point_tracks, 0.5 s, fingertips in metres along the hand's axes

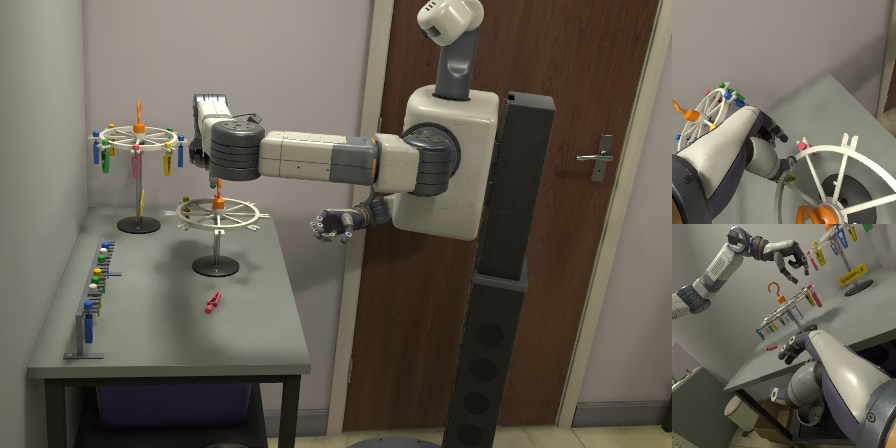R -10 29 1800, -9 53 -84, -96 -27 -7, 44, tips 15 17 124, 24 76 125, 7 76 126, -10 40 66, -21 39 60. L -298 -106 1756, -7 93 36, 23 36 -90, 14, tips 15 -27 124, 15 -67 126, 6 -44 73, -10 -41 65, -22 -39 60. Base. Camera 748, 10 -93 -36
0: (335.3, 209.9, 1.901)
1: (343.5, 238.3, 1.802)
2: (318.7, 231.4, 1.797)
3 thumb: (0.015, 0.017, 0.124)
4 index: (0.024, 0.076, 0.125)
5 middle: (0.007, 0.076, 0.126)
6 ring: (-0.010, 0.040, 0.066)
7 little: (-0.021, 0.039, 0.060)
10: (212.1, 130.2, 1.713)
11: (212.0, 181.0, 1.741)
12: (211.0, 176.7, 1.772)
13 thumb: (0.015, -0.027, 0.124)
14 index: (0.015, -0.067, 0.126)
15 middle: (0.006, -0.044, 0.073)
16 ring: (-0.010, -0.041, 0.065)
17 little: (-0.022, -0.039, 0.060)
base: (0.000, 0.000, 0.000)

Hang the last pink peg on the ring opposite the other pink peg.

0: (335.2, 209.9, 1.900)
1: (343.3, 238.4, 1.801)
2: (318.7, 231.5, 1.797)
4 index: (0.023, 0.076, 0.125)
5 middle: (0.007, 0.077, 0.125)
10: (179.1, 128.7, 1.595)
11: (188.1, 180.8, 1.641)
12: (182.1, 175.4, 1.666)
14 index: (0.015, -0.068, 0.126)
15 middle: (0.006, -0.044, 0.074)
16 ring: (-0.010, -0.041, 0.066)
17 little: (-0.021, -0.039, 0.060)
